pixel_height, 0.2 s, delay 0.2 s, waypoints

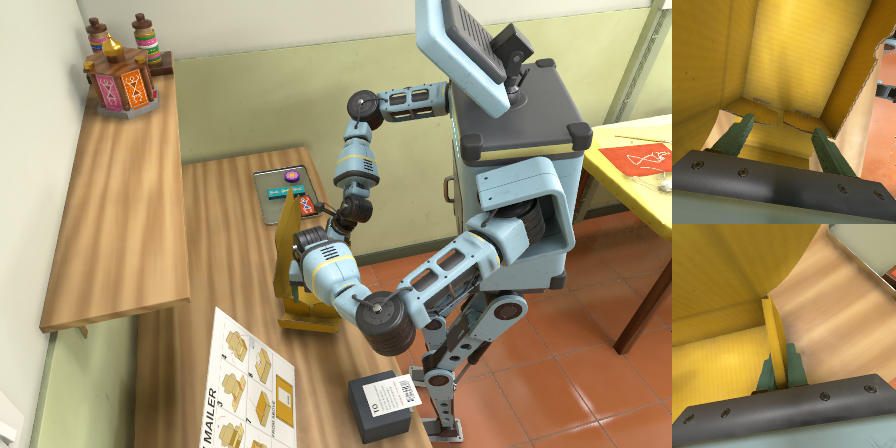R -57 1068 1055, -54 84 7, 14 1 99, 10. L -62 1015 820, -1 100 1, 100 1 -7, 80. Base. Camera 1095, 0 67 74, 100 0 0

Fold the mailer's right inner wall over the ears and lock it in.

R317253001500501497498 L313301069500500500501 B500500500
